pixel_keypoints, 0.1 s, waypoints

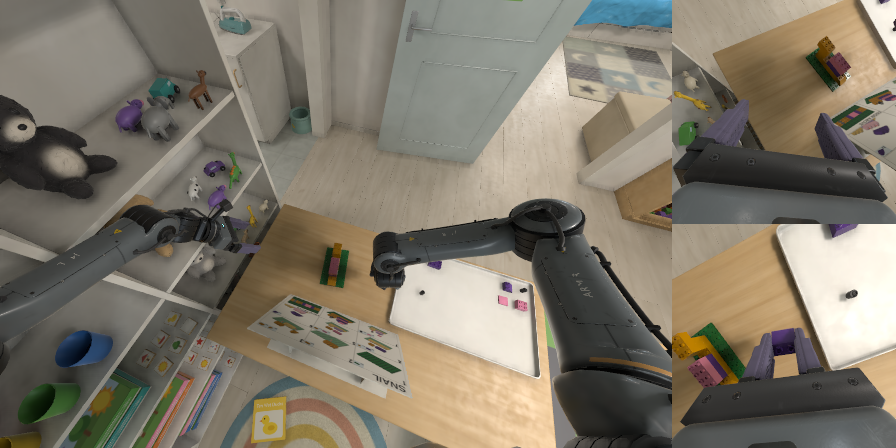R 176 176 776, 19 23 95, 83 48 -28, 31. L -283 42 731, 49 18 85, 53 72 -45, 94. Base. Camera 890, 0 -50 -87

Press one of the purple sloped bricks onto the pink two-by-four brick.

R531563515529562509534566522 L378509500 B500500500
